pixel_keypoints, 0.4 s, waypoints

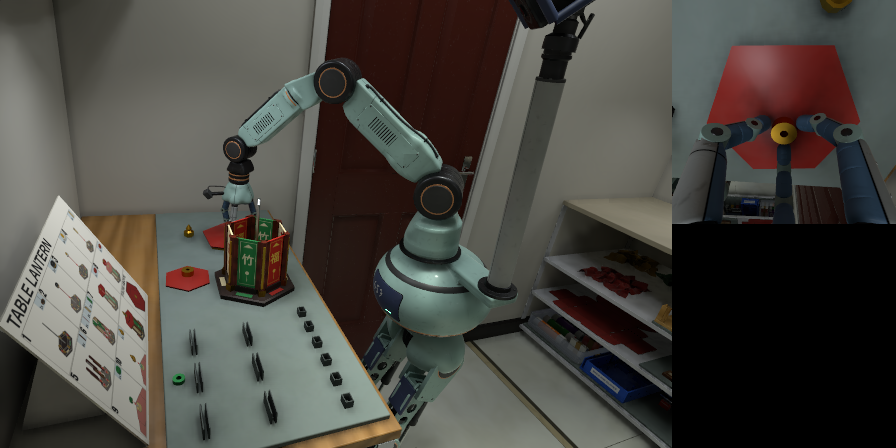R -307 9 1301, -14 90 41, 3 -41 91, 35, tips 0 -26 146, 22 12 147, -22 13 146. Base. Camera 626, 13 -91 -40

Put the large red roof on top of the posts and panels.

R402449500399507508402500492t500509498i490494497m510495497 B500500500
